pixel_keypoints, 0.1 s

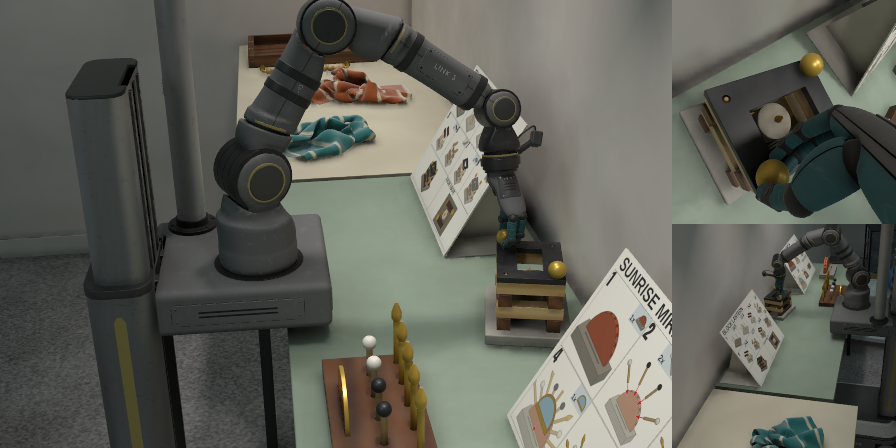R 291 17 1609, -2 71 70, 18 69 -70, 21, tips 12 22 104, 18 55 105, 3 56 106. Base. Camera 836, -3 -91 -42

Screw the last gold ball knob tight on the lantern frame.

R665436502669506496666522504t504521493i499488496m501493498
